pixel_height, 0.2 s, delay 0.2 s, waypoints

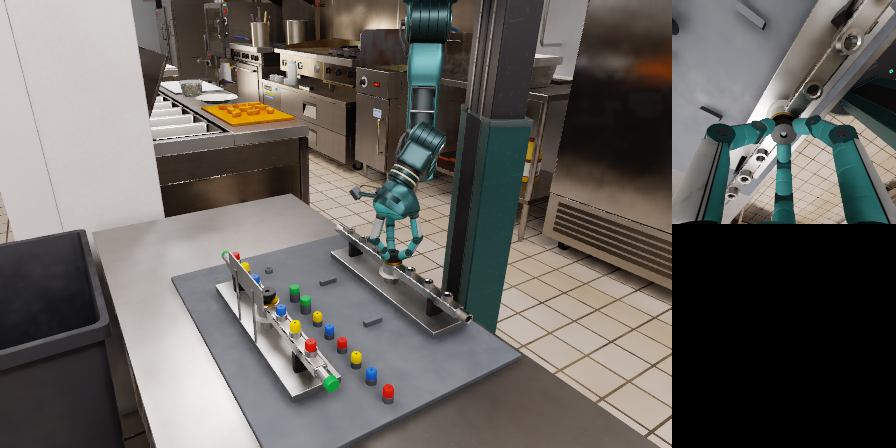R 125 467 899, 0 100 0, 83 0 56, 22, tips 0 -20 151, 17 10 151, -16 9 151. Base. Camera 571, 0 41 91, 100 0 0

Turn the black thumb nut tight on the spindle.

R392250105500515500486t500526485i467481475m532481475 B500500500
